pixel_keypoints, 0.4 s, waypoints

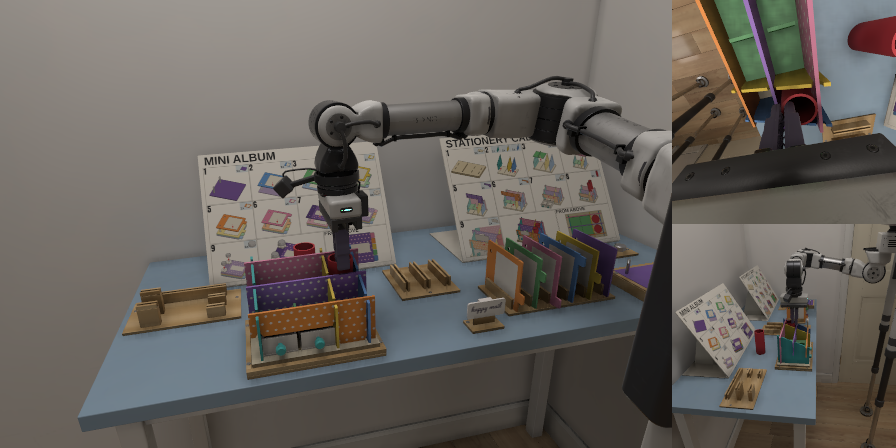R 10 61 717, 6 94 35, -21 -33 92, 4. Base. Camera 443, -5 -94 -34

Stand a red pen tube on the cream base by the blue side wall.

R501457503507564506505556500 B500500500
